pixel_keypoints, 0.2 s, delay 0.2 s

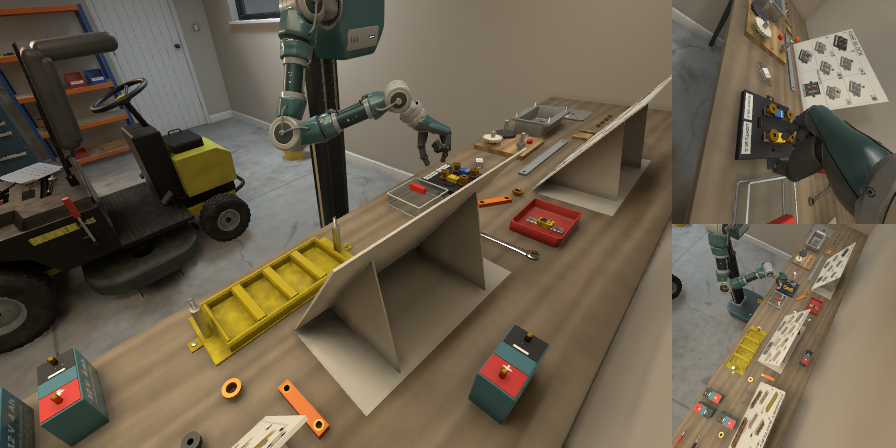R 294 -191 912, 18 90 39, 96 -24 11, 20, tips 15 23 124, 14 71 125, 6 44 74, -10 40 66, -21 39 59. Base. Camera 488, -8 -81 -58

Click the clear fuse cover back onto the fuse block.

R578352475584418452592413458t500500500i501500500m500500500r500500499l500500500 B500500500
